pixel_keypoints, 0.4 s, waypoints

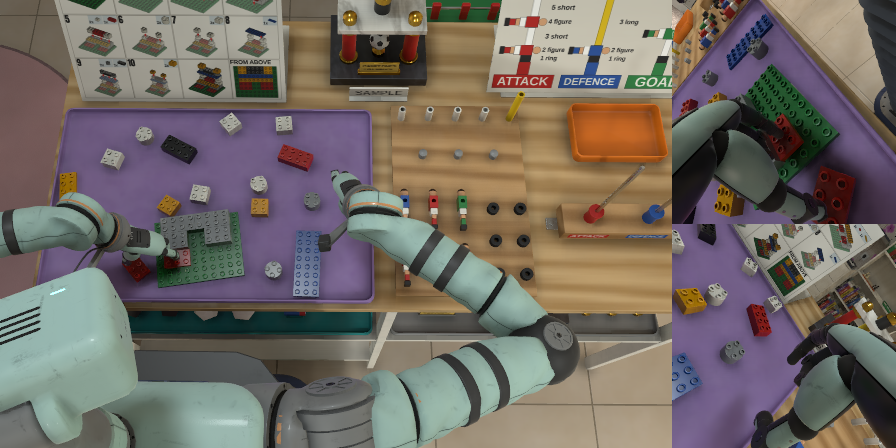R 14 -32 1106, -1 34 94, -29 -90 33, 37, tips 13 6 95, 12 73 96, 5 37 62. L -334 64 1159, -17 36 92, -97 8 -21, 50, tips 13 4 104, 12 -81 105, 5 -36 62. Base. Camera 1949, 0 -35 -94

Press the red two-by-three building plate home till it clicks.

R509429500511491501502452499t500500500i500500500m500500500 L311520509296556507339550509t500500500i501499501m500500500 B500500500
